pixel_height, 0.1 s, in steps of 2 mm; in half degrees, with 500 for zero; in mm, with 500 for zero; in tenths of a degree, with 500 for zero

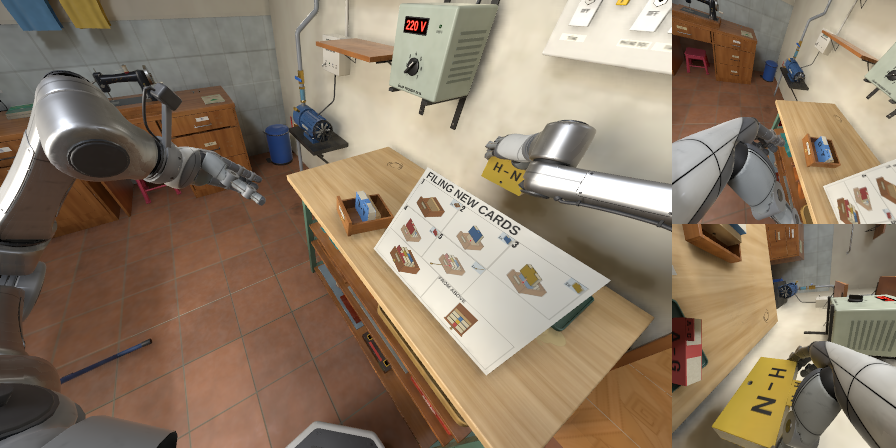R 506 355 611, 66 65 39, -51 0 86, 104, tips 8 -14 130, 25 121 129, 7 121 130, -11 119 128. L -155 274 388, 78 62 10, 38 -34 -86, 104, tips 9 10 133, 25 -112 135, 6 -113 135, -11 -113 131. Base. Camera 1394, 0 69 72, 100 0 0

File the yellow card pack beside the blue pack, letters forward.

R494155528500503499500t497524503i498482505m500492502r500500499 L256187560500500500500 B500500500
